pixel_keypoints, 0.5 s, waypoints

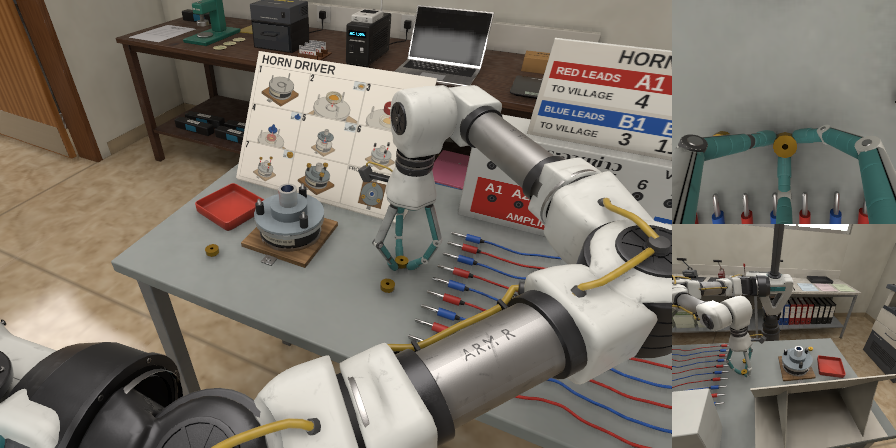R 123 71 812, 0 79 61, 84 -33 44, 20, tips 0 -16 198, 15 8 199, -13 8 198. Base. Camera 1385, 0 -79 -61

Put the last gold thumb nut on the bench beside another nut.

R571478501555562499573548502t500496500i503502500m497502500 B500500500
